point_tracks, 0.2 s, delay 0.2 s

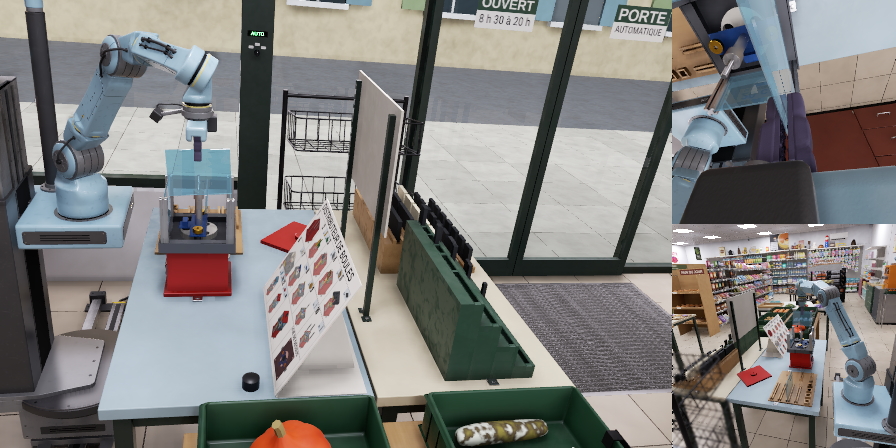R -317 -159 1345, -9 90 42, 17 43 -89, 3. Base. Camera 1625, 9 -90 -42
0: (196.2, 101.9, 1.295)
1: (197.1, 152.0, 1.356)
2: (196.7, 155.3, 1.335)
base: (0.000, 0.000, 0.000)

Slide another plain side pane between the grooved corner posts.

0: (199.1, 104.6, 1.300)
1: (197.3, 154.6, 1.357)
2: (197.0, 157.4, 1.339)
